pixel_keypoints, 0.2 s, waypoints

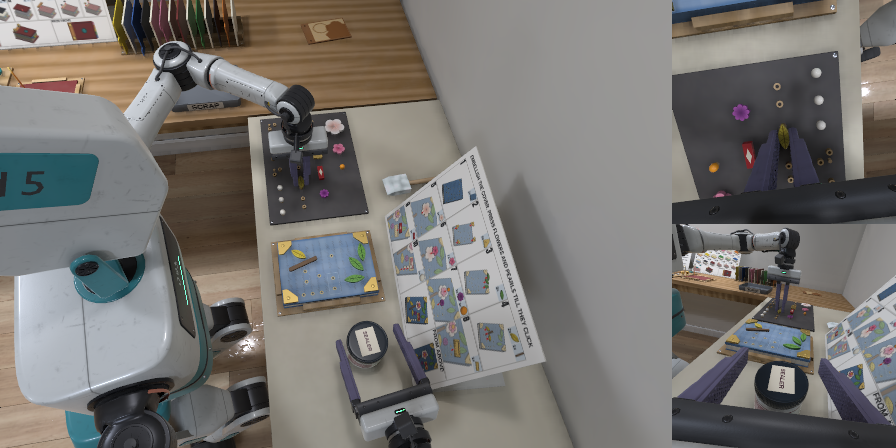R 64 222 799, -27 -65 71, 96 -22 16, 105. L -90 -114 1071, -3 50 87, -99 13 -11, 16. Base. Camera 898, 3 -49 -87

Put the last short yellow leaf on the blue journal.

R556759500501684500562658500 L462379464458428468469426467
